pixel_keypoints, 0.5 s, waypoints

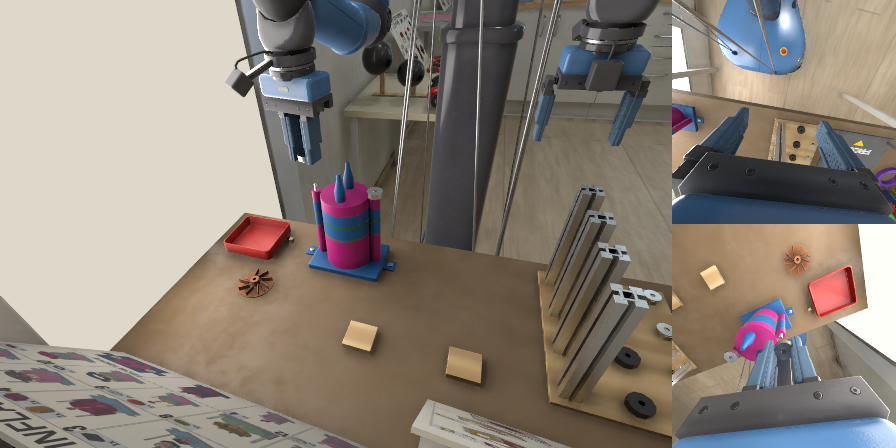R -50 -115 560, 8 79 60, -83 -28 49, 23. L 379 -143 548, 8 80 60, 93 15 -33, 94. Base. Camera 462, -8 -80 -60

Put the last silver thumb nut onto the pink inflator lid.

R467319551486428547468420542 L766240500 B500500500
